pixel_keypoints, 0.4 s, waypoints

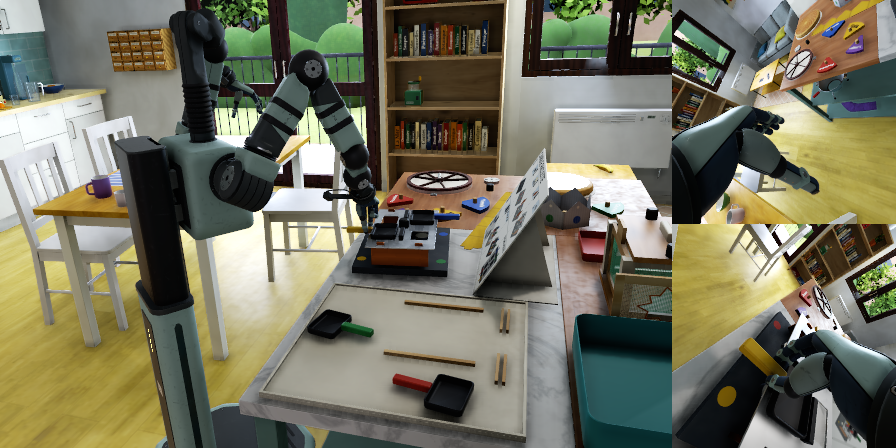R 85 10 1551, 10 93 35, 27 -36 89, 13, tips 12 24 104, 20 49 105, 6 50 106, -9 36 47. L -300 -375 1906, 5 93 36, -86 23 -46, 81, tips 13 10 103, 18 -89 104, 3 -89 105, -11 -90 102. Base. Camera 1518, -5 -93 -36

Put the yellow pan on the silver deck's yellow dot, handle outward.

R526442500528508498531500502t500499500i500501500m500501500r500500500 L407279500397337500425331500 B500500500
